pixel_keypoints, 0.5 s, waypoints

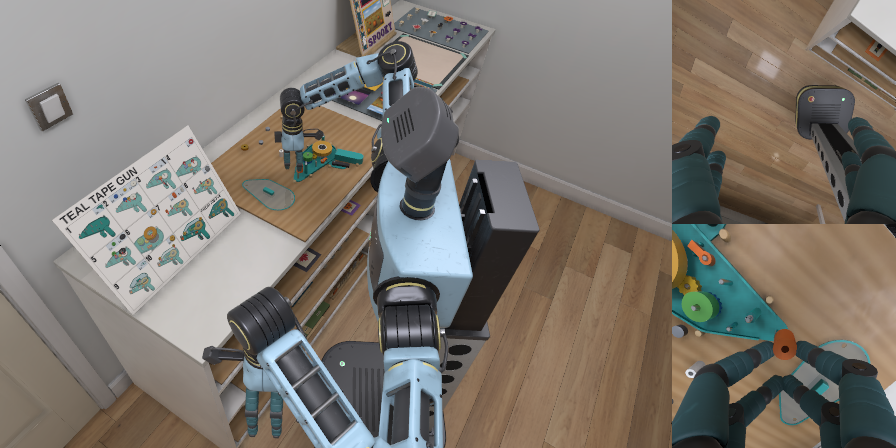R -134 -186 1473, -5 67 74, 10 74 -67, 15, tips 18 -15 130, 19 16 131, -19 4 131, -19 -7 130. L -109 271 778, -6 66 75, 3 -75 66, 112, tips 19 66 131, 19 -66 131, -19 -66 131, -19 66 131. Base. Camera 1064, 6 -66 -75

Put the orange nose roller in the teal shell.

R454362505455405502456412509t500509497i500485494m500486493r500513493 L429694500 B500500500
